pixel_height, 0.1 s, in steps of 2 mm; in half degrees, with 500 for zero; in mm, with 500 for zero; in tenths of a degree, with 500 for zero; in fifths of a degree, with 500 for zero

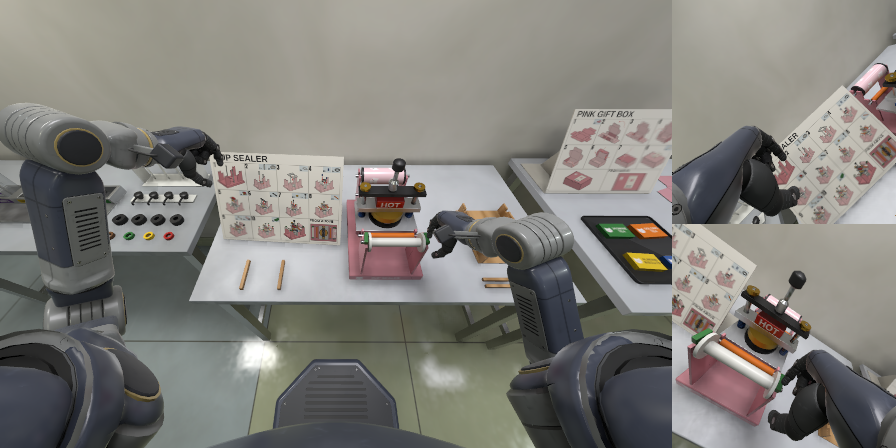R 239 464 301, -11 99 5, 1 -5 100, 24, tips 15 19 124, 15 73 125, 7 43 74, -10 40 66, -22 39 59. L -270 317 394, 7 97 25, -25 26 -93, 25, tips 15 -19 124, 15 -75 126, 6 -43 74, -10 -40 66, -21 -39 59. Base. Head 0 52. Camera 1414, 0 79 62, 100 0 0

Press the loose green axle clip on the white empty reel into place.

R430246469496499500501t500500500i500500501m500500499r500500500l500500500 L213170549500500500500t500500500i500500500m500500500r500500500l501501500 B500500500 E499499
